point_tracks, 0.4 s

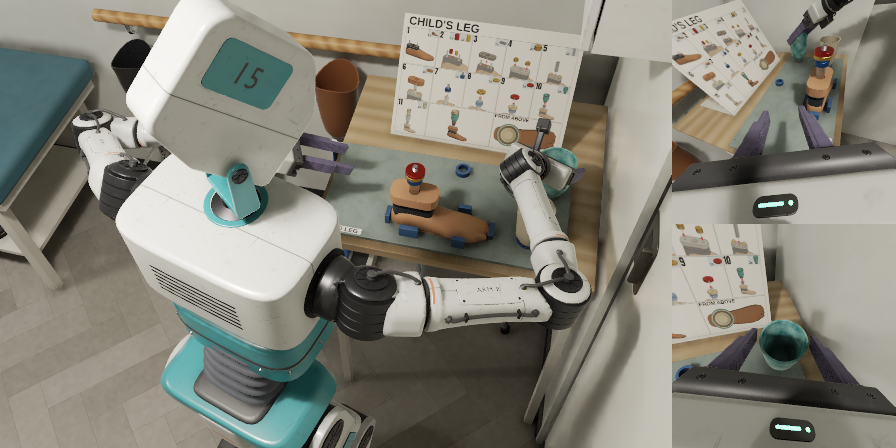R 489 -135 1516, 54 -12 83, 77 48 -43, 98. L 18 -146 1533, 89 15 43, 17 78 -61, 54. Base. Camera 1285, -7 -60 -80
0: (540.6, 164.2, 1.416)
1: (532.7, 150.2, 1.541)
2: (581.1, 173.5, 1.491)
10: (293.8, 147.2, 1.481)
11: (345.9, 169.8, 1.511)
12: (340.2, 146.0, 1.555)
base: (0.000, 0.000, 0.000)

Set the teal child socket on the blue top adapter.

0: (540.6, 164.3, 1.416)
1: (536.1, 151.9, 1.538)
2: (577.5, 171.9, 1.495)
10: (293.9, 147.2, 1.481)
11: (346.0, 169.8, 1.511)
12: (340.3, 146.0, 1.555)
